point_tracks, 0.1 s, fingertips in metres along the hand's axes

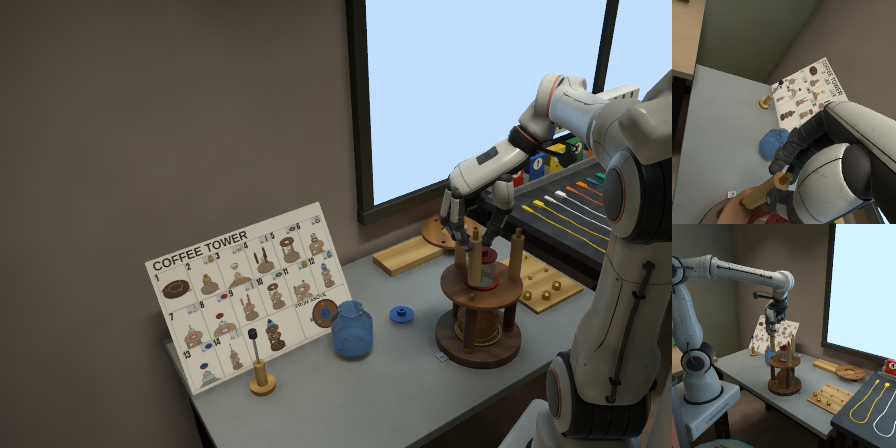R 270 28 1117, 8 85 51, -100 5 7, 14, tips 21 49 176, 34 84 178, 8 84 177, -15 61 80, -31 59 72. Base. Camera 935, -7 -85 -52
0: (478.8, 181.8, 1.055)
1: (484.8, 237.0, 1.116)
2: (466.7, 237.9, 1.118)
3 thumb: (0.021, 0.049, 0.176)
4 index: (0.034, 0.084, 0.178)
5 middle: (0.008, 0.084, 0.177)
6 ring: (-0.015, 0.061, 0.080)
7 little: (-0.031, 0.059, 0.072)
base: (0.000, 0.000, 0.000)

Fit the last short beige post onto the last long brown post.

0: (479.0, 183.6, 1.057)
1: (481.1, 238.7, 1.118)
2: (470.4, 239.2, 1.120)
3 thumb: (0.024, 0.068, 0.170)
4 index: (0.032, 0.073, 0.174)
5 middle: (0.008, 0.076, 0.174)
7 little: (-0.030, 0.059, 0.072)
